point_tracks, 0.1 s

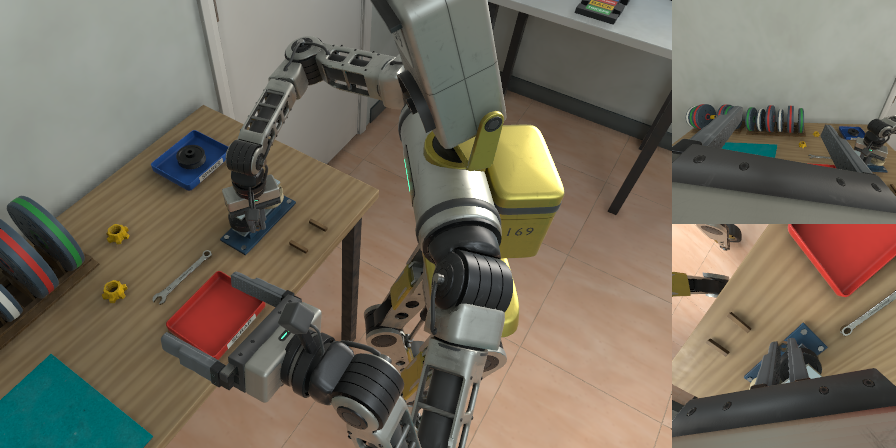R -177 2 1253, 0 63 78, -92 31 -25, 12. L -148 102 651, -87 -34 37, 50 -49 71, 110. Base. Camera 1069, 0 -63 -77
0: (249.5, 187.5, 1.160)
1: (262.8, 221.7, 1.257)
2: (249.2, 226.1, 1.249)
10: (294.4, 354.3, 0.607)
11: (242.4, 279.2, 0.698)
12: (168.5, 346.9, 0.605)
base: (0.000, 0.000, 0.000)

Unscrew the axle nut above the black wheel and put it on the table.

0: (257.3, 204.9, 1.172)
1: (267.5, 239.6, 1.265)
2: (258.7, 239.5, 1.265)
10: (294.4, 354.4, 0.607)
11: (242.4, 279.3, 0.698)
12: (168.7, 347.0, 0.605)
